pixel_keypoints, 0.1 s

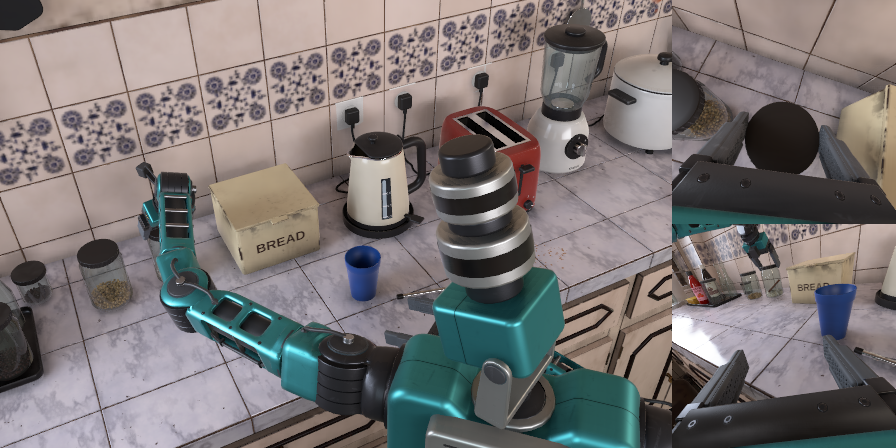R 132 189 1347, -85 -13 51, 50 -54 68, 94. L -377 1 1509, -31 34 89, 83 -37 42, 86. Camera 1060, -4 -79 -61

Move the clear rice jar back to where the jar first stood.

R623662500553670499578615500 L334472506348488504307513506
